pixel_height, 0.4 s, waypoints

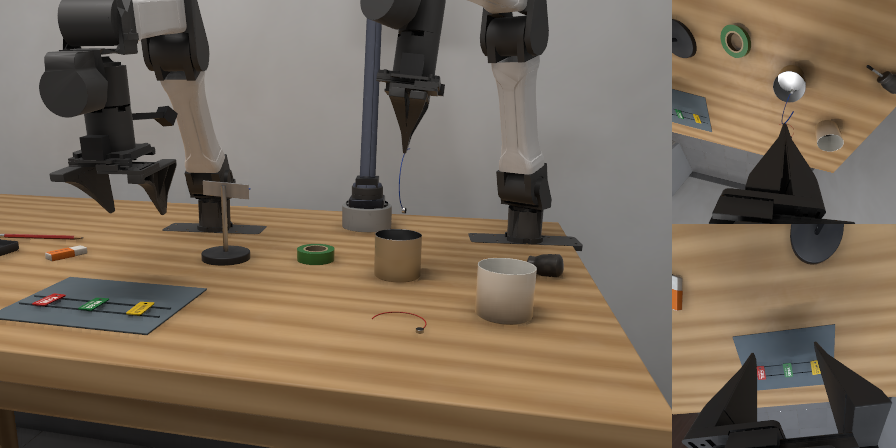R -280 167 818, 2 100 8, 99 0 -15, 75. L 101 84 856, -13 98 -12, 97 10 -20, 0. Camera 281, 0 23 97, 100 0 0

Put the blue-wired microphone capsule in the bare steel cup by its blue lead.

L400176153511500488500
